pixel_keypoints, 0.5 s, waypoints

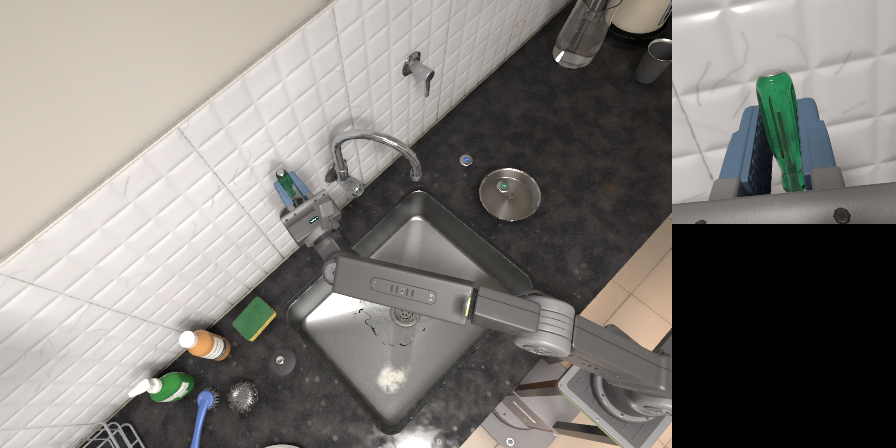R -88 -71 773, -58 -80 15, 82 -57 12, 21. Camera 1914, -14 -38 -91

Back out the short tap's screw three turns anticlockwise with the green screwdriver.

R510487522450449511455435512
